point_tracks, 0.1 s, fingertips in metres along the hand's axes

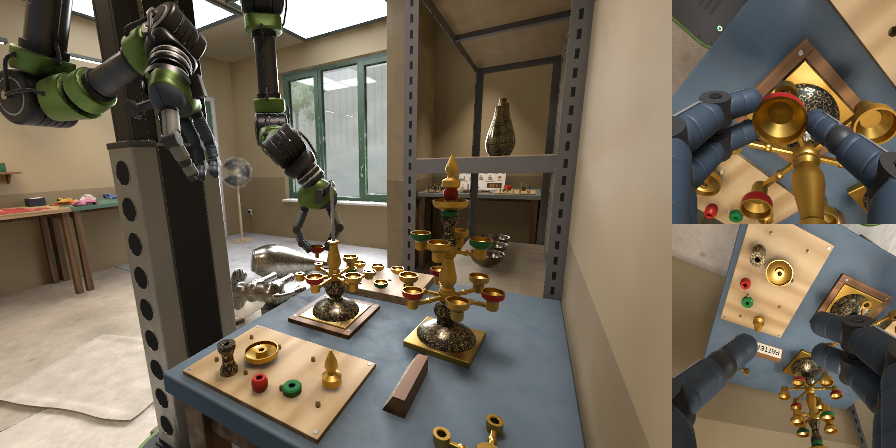R -216 -86 504, 25 95 18, 3 -19 98, 35, tips 0 -26 145, 12 25 146, -12 25 146. L -42 49 749, 0 98 18, 99 -3 14, 28, tips 0 22 145, 12 -22 146, -12 -23 146. Base. Camera 333, -3 -98 -19
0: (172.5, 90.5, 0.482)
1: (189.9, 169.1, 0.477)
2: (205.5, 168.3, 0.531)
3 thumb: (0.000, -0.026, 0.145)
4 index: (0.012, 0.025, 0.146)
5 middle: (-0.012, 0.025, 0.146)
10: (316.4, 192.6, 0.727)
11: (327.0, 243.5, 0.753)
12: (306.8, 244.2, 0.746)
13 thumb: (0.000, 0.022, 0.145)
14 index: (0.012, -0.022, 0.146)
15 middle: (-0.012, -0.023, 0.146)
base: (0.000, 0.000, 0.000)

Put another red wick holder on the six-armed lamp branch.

0: (172.6, 90.5, 0.483)
1: (189.9, 169.1, 0.477)
2: (205.6, 168.3, 0.531)
10: (316.5, 195.8, 0.726)
11: (324.6, 246.4, 0.752)
12: (311.1, 247.1, 0.748)
13 thumb: (0.000, 0.014, 0.143)
14 index: (0.012, -0.015, 0.145)
15 middle: (-0.012, -0.017, 0.144)
